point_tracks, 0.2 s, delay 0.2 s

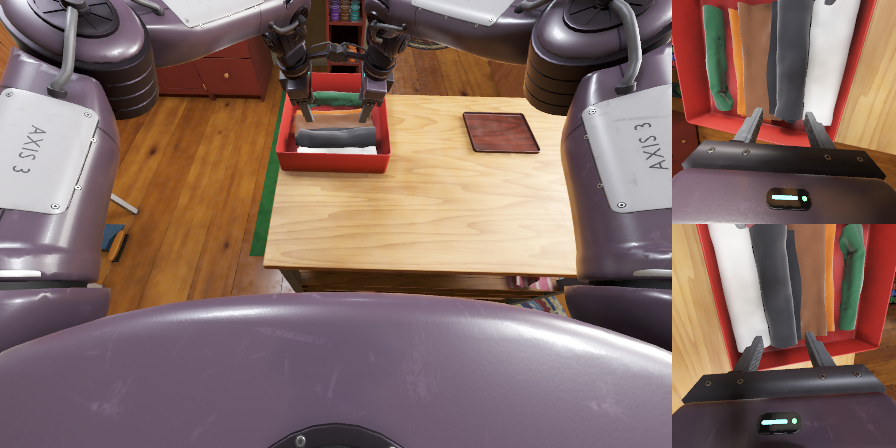R 73 -317 656, -14 22 96, 0 -97 23, 60. L -72 -319 655, 13 23 97, 0 97 -23, 60. Base. Head 0 63. Camera 601, 1 -46 -89
0: (375.4, 69.5, 0.540)
1: (362.2, 119.3, 0.647)
2: (361.5, 93.9, 0.665)
10: (295.8, 68.3, 0.539)
11: (308.1, 118.5, 0.646)
12: (308.8, 93.2, 0.664)
base: (0.000, 0.000, 0.000)
head: (-0.001, 1.100)

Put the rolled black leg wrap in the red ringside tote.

0: (381.2, 72.0, 0.527)
1: (366.8, 123.4, 0.633)
2: (366.0, 95.5, 0.653)
10: (290.5, 70.6, 0.526)
11: (304.0, 122.4, 0.632)
12: (304.9, 94.6, 0.651)
